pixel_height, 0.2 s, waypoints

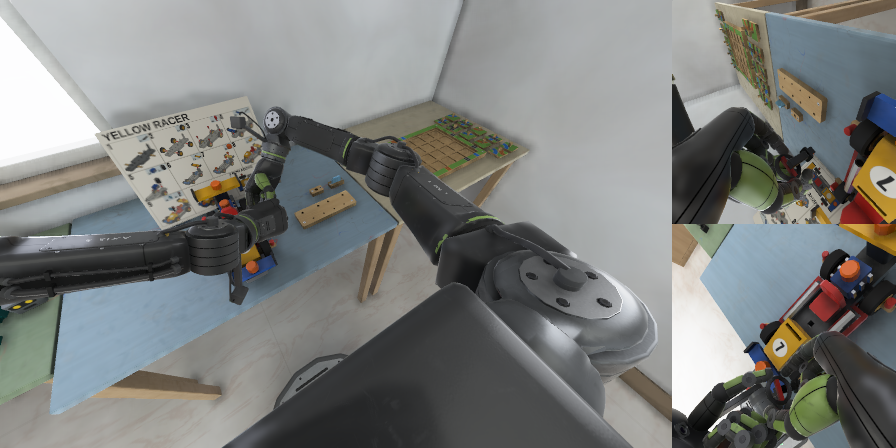R -179 417 358, 21 41 -89, -75 65 13, 25, tips 15 20 124, 14 75 125, 6 45 63, -10 43 57, -22 41 51. L -175 418 347, -47 54 70, -88 -23 -42, 18, tips 15 -24 124, 15 -70 125, 6 -45 63, -10 -42 57, -22 -42 51. Base. Camera 587, 0 78 62, 100 0 0

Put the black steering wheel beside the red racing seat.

R261214170500500500502t500499500i500500500m500499503r500498502l500499502 L262218169500500500485t501489498i501512498m500500500r499499499l500500500 B500500500
